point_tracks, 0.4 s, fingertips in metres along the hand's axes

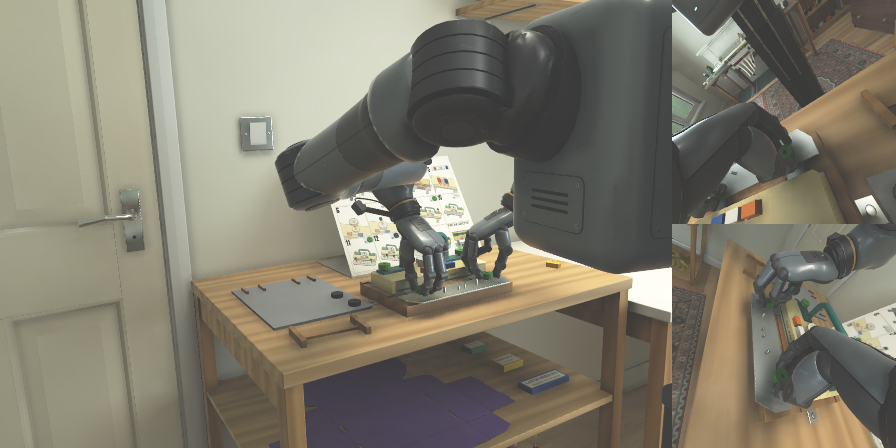R 318 99 1090, 5 98 18, -99 3 10, 19, tips 16 29 123, 25 64 125, 6 63 124, -13 41 58. L 166 120 1013, 4 98 18, -58 -13 81, 19, tips 17 -29 123, 25 -65 124, 6 -64 125, -13 -41 58. Base. Camera 356, -4 -98 -18
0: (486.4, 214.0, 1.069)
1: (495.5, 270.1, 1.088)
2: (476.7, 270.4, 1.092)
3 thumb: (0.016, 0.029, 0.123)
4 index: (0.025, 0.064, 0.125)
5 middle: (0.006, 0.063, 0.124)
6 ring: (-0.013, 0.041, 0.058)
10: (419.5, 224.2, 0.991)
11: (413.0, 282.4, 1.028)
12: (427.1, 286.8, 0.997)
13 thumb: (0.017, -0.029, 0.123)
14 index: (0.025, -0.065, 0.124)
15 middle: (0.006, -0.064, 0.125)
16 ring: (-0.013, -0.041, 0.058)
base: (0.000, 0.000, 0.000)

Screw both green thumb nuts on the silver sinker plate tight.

0: (486.5, 214.3, 1.068)
1: (494.3, 269.0, 1.098)
2: (478.9, 272.3, 1.080)
3 thumb: (0.016, 0.027, 0.123)
4 index: (0.025, 0.066, 0.125)
5 middle: (0.006, 0.064, 0.124)
6 ring: (-0.013, 0.040, 0.059)
10: (419.9, 224.7, 0.988)
11: (409.8, 284.1, 1.019)
12: (430.4, 286.0, 1.003)
13 thumb: (0.017, -0.029, 0.122)
15 middle: (0.006, -0.066, 0.125)
16 ring: (-0.013, -0.040, 0.059)
